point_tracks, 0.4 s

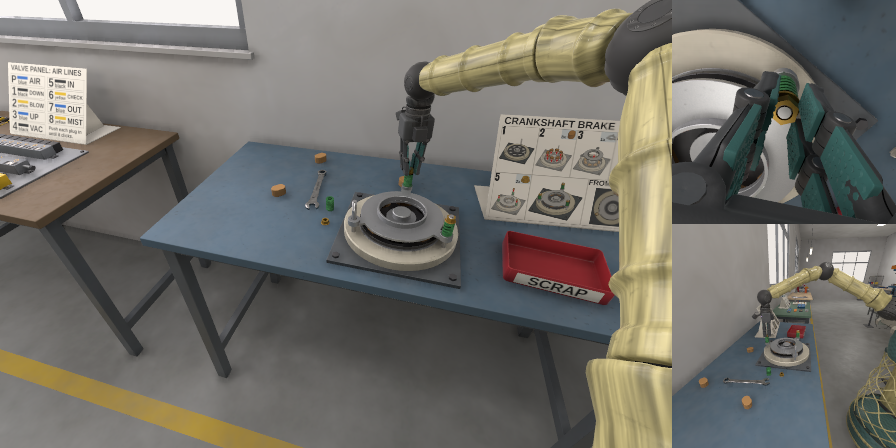R 213 -167 949, 1 79 62, 99 -8 8, 18. Base. Camera 608, 0 -78 -62
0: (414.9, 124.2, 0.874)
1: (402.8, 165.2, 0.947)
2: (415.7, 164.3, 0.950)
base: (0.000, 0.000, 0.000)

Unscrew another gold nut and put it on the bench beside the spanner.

0: (414.8, 124.5, 0.874)
1: (400.9, 166.7, 0.941)
2: (416.4, 163.4, 0.956)
